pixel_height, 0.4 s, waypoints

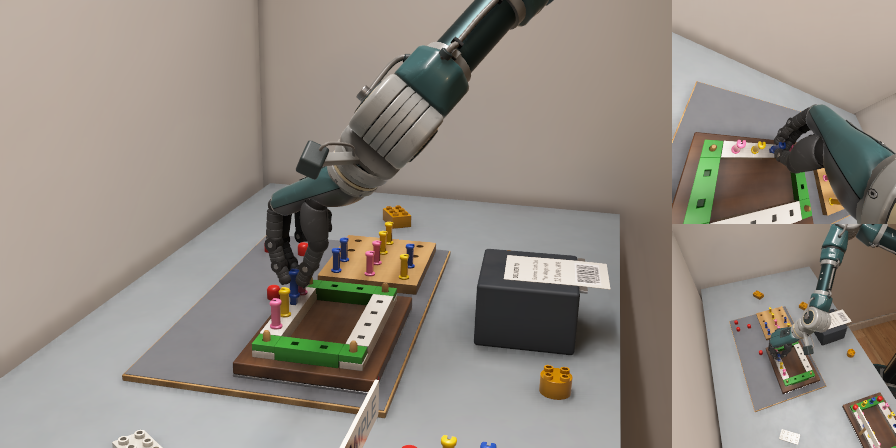R -44 364 885, -7 100 2, -76 -7 65, 1, tips 15 39 124, 24 56 125, 6 53 125, -10 42 60, -21 41 54. Base. Camera 443, 0 33 95, 100 0 0

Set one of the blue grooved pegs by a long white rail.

R296281068500500500499t502503499i499496499m500500500r500500500l500500500 B500500500
